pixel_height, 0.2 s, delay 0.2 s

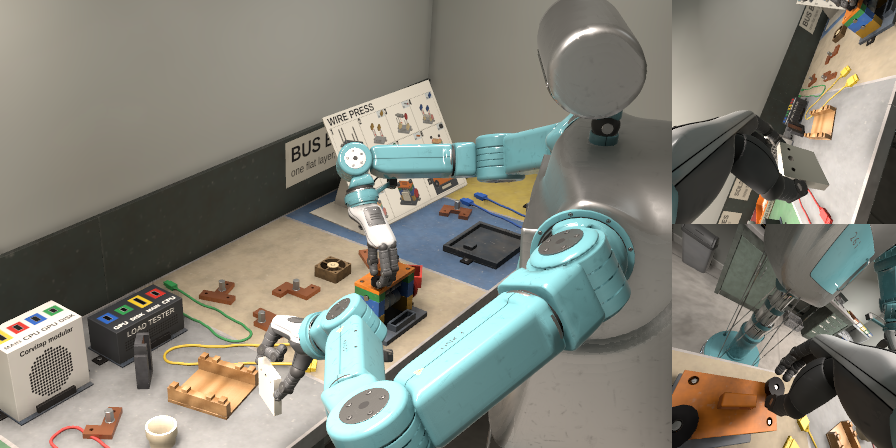R 93 866 1539, -1 100 -2, 37 -1 -93, 32, tips 16 23 124, 24 70 125, 7 70 125. L -88 811 1134, -44 90 5, 44 26 -86, 37, tips 15 -11 125, 15 -82 125, 6 -45 63. Base. Camera 1002, 1 44 90, 100 -1 0

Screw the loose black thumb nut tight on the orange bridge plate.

R378274135501459500501t500500500i500500500m500500500 L270373192500500500485t501482498i501518498m500500500
